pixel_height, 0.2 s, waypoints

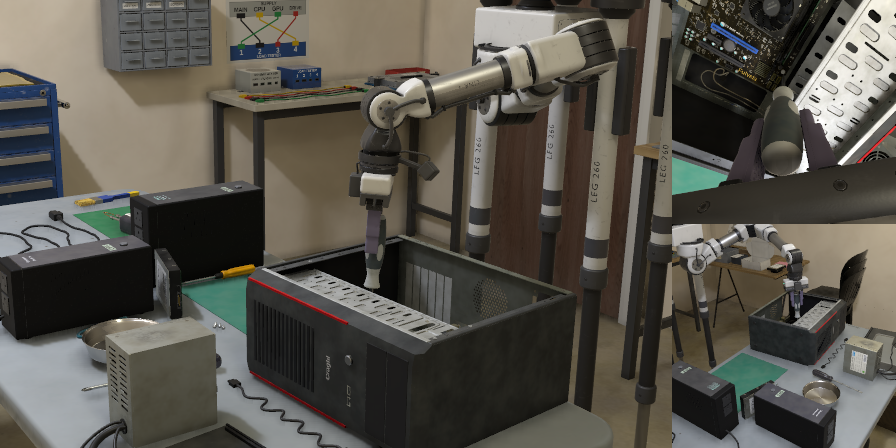R 67 490 1567, -6 100 -4, -11 -5 -99, 31. Base. Camera 731, 0 28 96, 100 -1 0

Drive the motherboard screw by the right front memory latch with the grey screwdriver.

R373244238500501499491 B500500500
